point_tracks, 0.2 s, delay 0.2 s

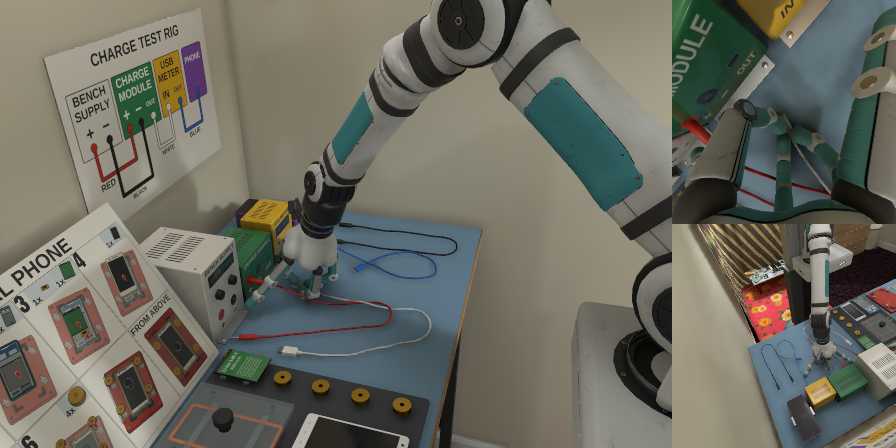R -73 119 1091, -25 75 61, 83 49 -25, 10, tips 0 -8 132, 113 -37 129, 10 12 133, -8 11 133, -109 -35 132. Base. Camera 647, -4 -87 -50
0: (311.5, 239.4, 1.018)
1: (291.0, 281.0, 1.095)
2: (303.6, 288.9, 1.088)
3: (0.000, -0.008, 0.132)
4: (0.113, -0.037, 0.129)
5: (0.010, 0.012, 0.133)
6: (-0.008, 0.011, 0.133)
7: (-0.109, -0.035, 0.132)
base: (0.000, 0.000, 0.000)

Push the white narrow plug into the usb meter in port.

0: (311.4, 241.9, 1.020)
1: (292.5, 284.3, 1.096)
2: (301.0, 289.7, 1.091)
3: (0.000, -0.001, 0.127)
4: (0.108, -0.035, 0.133)
5: (0.005, 0.007, 0.128)
6: (-0.004, 0.005, 0.127)
7: (-0.108, -0.035, 0.133)
